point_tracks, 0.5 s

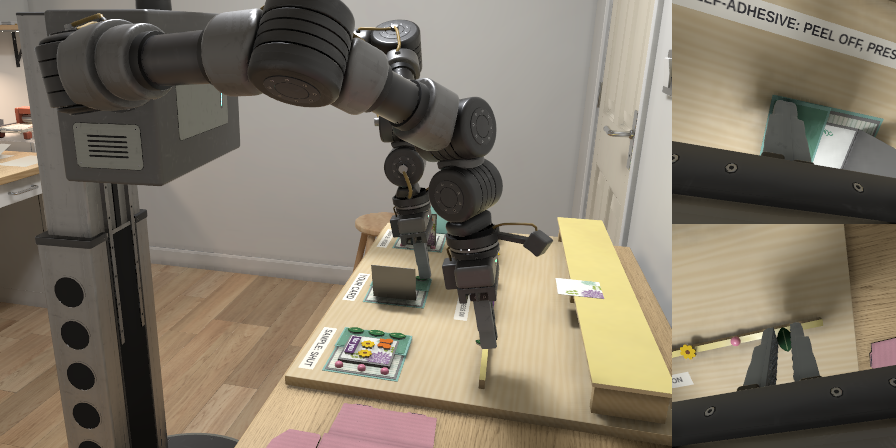R 209 153 847, 20 95 24, -28 29 -92, 15. L 167 89 1163, 20 95 24, -24 29 -93, 0. Base. Camera 474, 0 -95 -30
0: (474.6, 252.3, 0.818)
1: (488.1, 328.7, 0.863)
2: (486.8, 340.2, 0.831)
10: (412.8, 209.7, 1.133)
11: (423.0, 272.3, 1.154)
12: (424.2, 268.5, 1.172)
base: (0.000, 0.000, 0.000)

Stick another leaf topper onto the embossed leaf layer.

0: (461.0, 229.5, 0.910)
1: (473.6, 300.5, 0.951)
2: (472.4, 307.8, 0.926)
10: (415.2, 199.0, 1.133)
11: (424.5, 264.5, 1.140)
12: (427.2, 255.7, 1.185)
